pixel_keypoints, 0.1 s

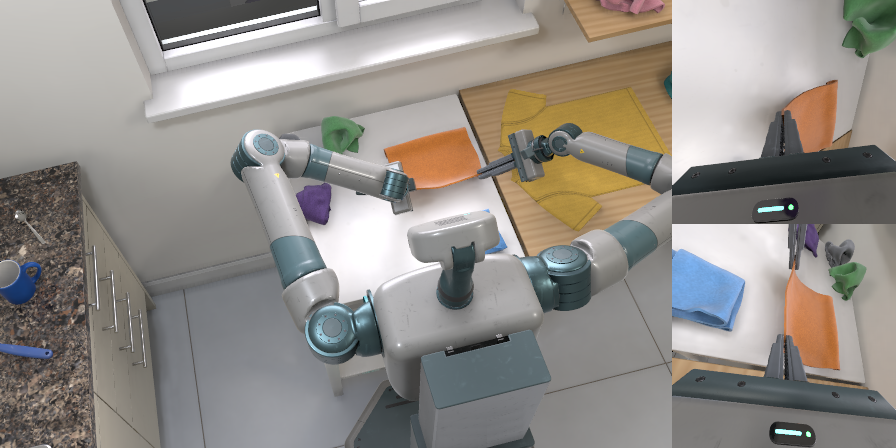R 402 -138 2044, -66 28 70, -24 -96 16, 4. L 185 -88 2040, 20 2 98, -23 -97 6, 3. Base. Camera 2536, -8 -52 -85

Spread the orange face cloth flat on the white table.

R684423501649452501647435501 L564468500568461500570478501 B500500500
